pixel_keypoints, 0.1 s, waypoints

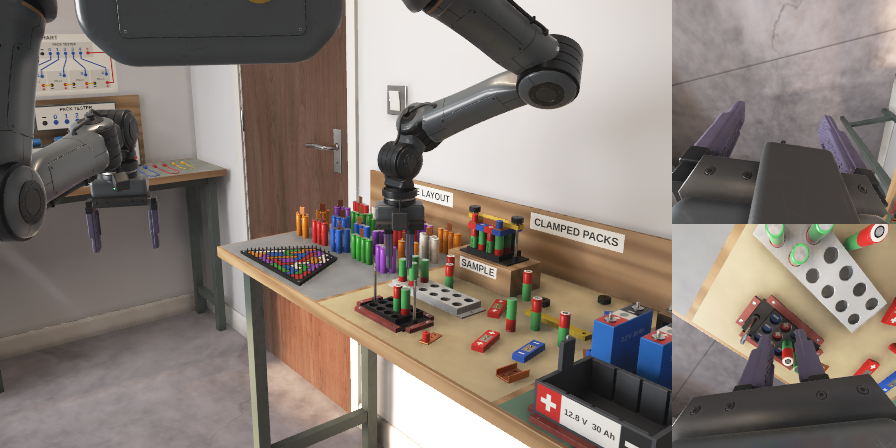R 129 76 1284, 2 96 27, 100 0 -7, 29. L -388 34 1166, 2 96 27, 98 -7 17, 94. Base. Camera 523, -2 -96 -27

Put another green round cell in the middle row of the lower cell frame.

R562456552556533564569542536 L284431500
